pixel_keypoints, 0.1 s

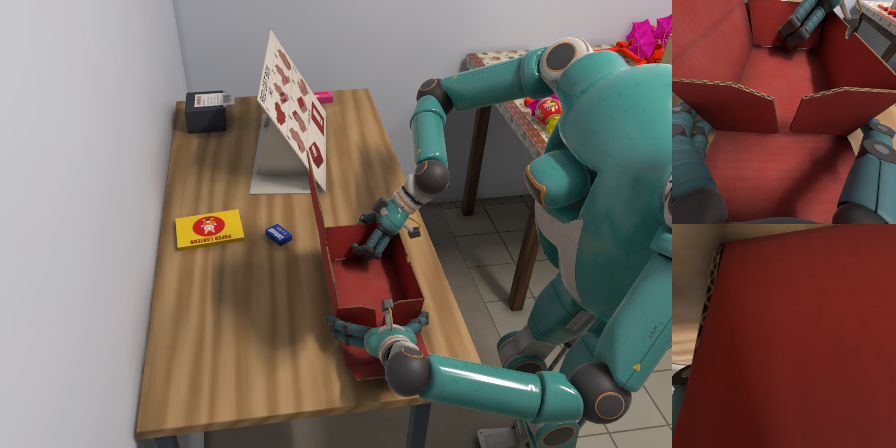R 41 57 1360, -67 66 35, 12 56 -82, 22, tips 0 -29 130, 12 12 129, -12 9 129. L 81 185 1194, -13 -20 97, 99 -9 12, 126, tips 0 90 136, 12 -91 136, -12 -86 139. Base. Camera 915, 0 -78 -62

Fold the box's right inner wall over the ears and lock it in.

R556484501517531499519546503t500501500i500499500m500500500 L554677501577635501503648501t500497501i500503502m500501501 B500500500
